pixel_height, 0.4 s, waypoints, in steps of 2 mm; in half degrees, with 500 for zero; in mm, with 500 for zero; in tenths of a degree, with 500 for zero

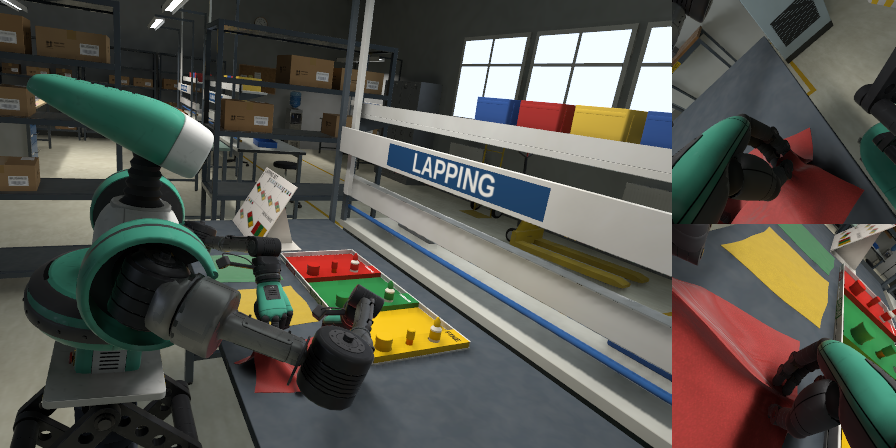R 55 625 1015, 0 100 1, -41 -1 91, 18, tips 15 30 125, 24 65 126, 7 61 126, -10 40 66, -21 39 59. L -103 570 945, 0 100 0, -40 0 92, 0, tips 18 -53 119, 24 -65 125, 5 -59 123, -10 -43 56, -22 -41 51. Base. Camera 1491, 3 27 96, 99 -11 0

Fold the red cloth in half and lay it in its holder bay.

R330355431499500499482t502520493i498485495m499489495r500500497l501500497 L264342461500499500500t501485492i498517494m501508496r500500500l500500500 B500500500
